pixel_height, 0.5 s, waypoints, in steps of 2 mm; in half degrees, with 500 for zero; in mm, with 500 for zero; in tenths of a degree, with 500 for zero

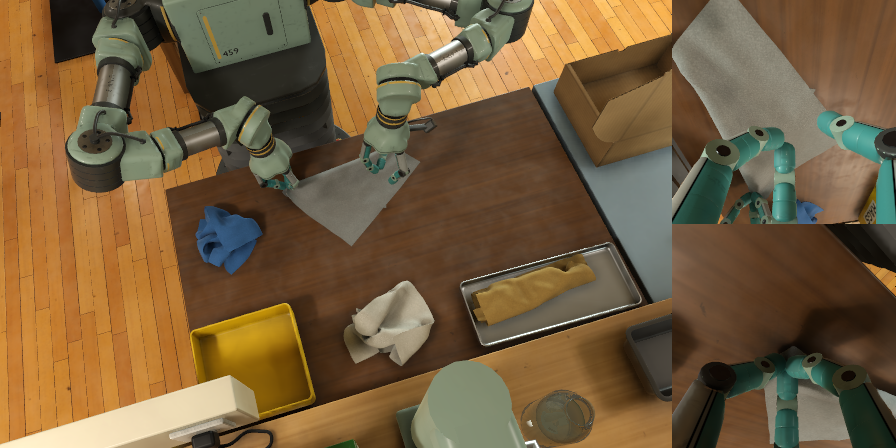R -199 1118 618, 16 99 -5, 92 -14 37, 1, tips 0 -7 145, 5 7 145, -6 7 145. L 16 1054 615, -15 98 -15, 68 -1 -74, 21, tips 0 39 147, 7 -4 147, -7 -4 147. Base. Camera 1953, -7 91 42, 100 7 0

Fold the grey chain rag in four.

R285183418500500500499t500511494i496494498m504494498 L365189439505535489499t500500500i500500500m501500500 B500500500
